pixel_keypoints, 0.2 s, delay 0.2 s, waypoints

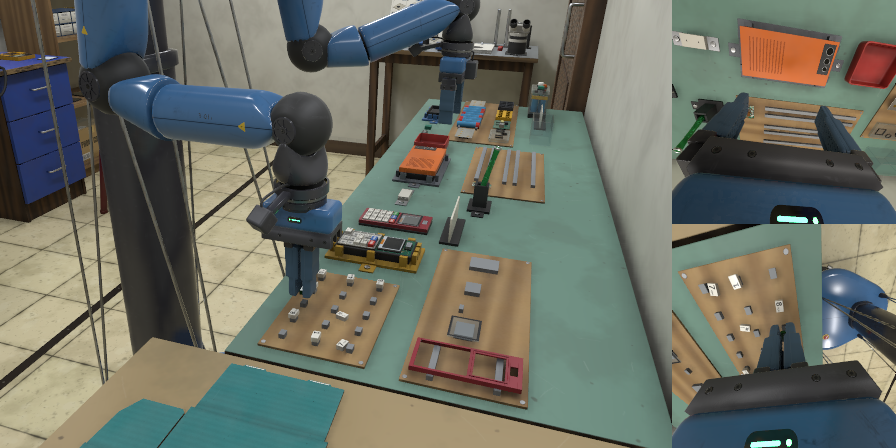R -45 83 776, -2 91 42, -95 -15 28, 8. L 252 -245 1257, -2 91 42, 36 -39 85, 94. Base. Camera 440, 2 -91 -42

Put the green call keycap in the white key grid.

R482440544486562537477554544 L618250500 B500500500
